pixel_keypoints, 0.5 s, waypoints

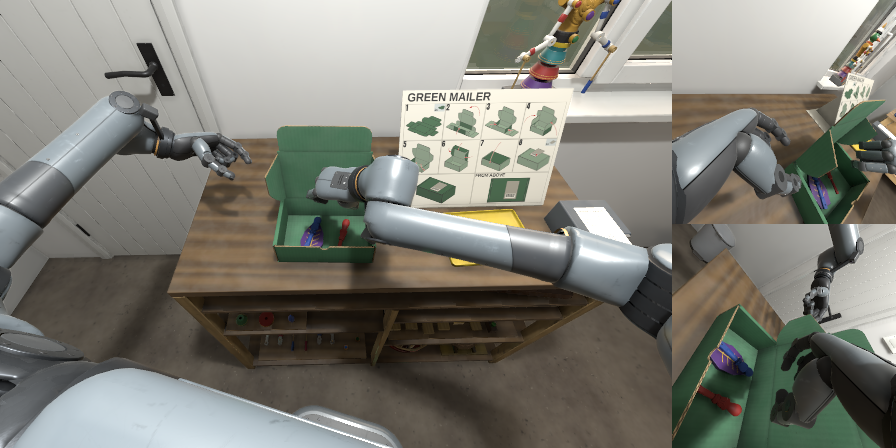R -2 -51 658, 7 18 98, -93 -34 13, 15, tips 17 24 108, 26 68 109, 6 44 75, -13 40 66. L -227 -130 670, 77 62 18, -31 59 -74, 28, tips 17 -15 124, 26 -77 125, 6 -43 75, -13 -41 67. Base. Head 15 52. Camera 1405, 0 -62 -79

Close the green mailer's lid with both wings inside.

R551430426550442448531434439t500500499i500501500m500500500r500500500 L356362498394422496407406503t499500500i500500500m500500500r500500500 B500500500
